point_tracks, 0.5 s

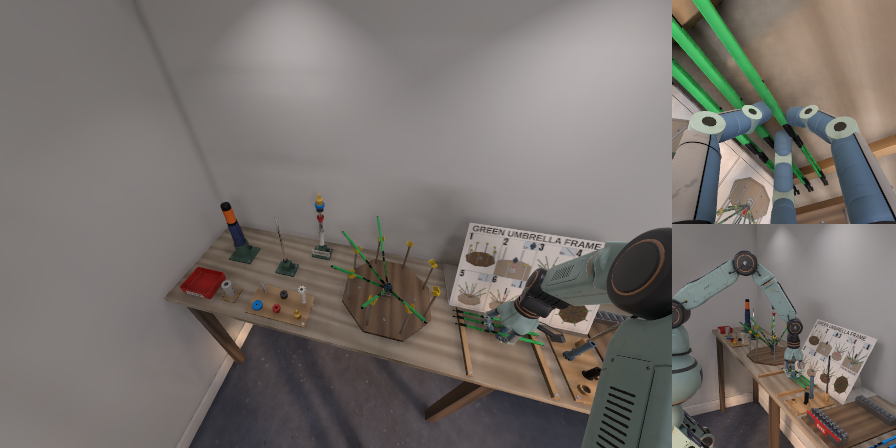R 511 340 703, 0 74 67, -96 18 -20, 19, tips 0 -21 147, 9 5 147, -19 10 147. Base. Camera 740, 0 -75 -67
0: (518.8, 313.2, 0.623)
1: (502.8, 329.6, 0.707)
2: (492.8, 333.1, 0.700)
3: (0.000, -0.021, 0.147)
4: (0.009, 0.005, 0.147)
5: (-0.019, 0.010, 0.147)
base: (0.000, 0.000, 0.000)

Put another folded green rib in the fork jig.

0: (520.0, 311.1, 0.617)
1: (502.1, 328.8, 0.699)
2: (495.8, 330.9, 0.694)
3: (0.000, -0.020, 0.146)
4: (0.005, 0.003, 0.144)
5: (-0.016, 0.011, 0.146)
